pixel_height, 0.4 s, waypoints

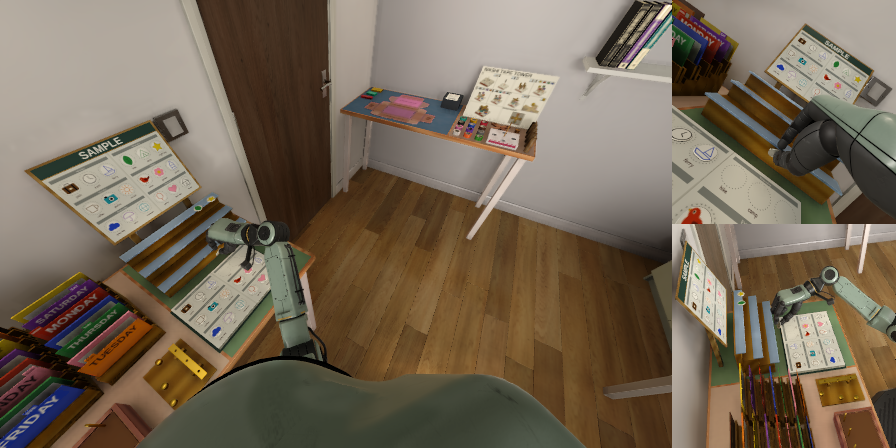R -396 647 467, -50 86 12, -81 -51 29, 0, tips 20 44 148, 22 69 150, 8 52 90, -13 48 80. Base. Camera 722, 0 75 67, 100 0 0

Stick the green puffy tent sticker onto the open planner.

R221251057500500499501t500499501i500500500m500500500r500500499
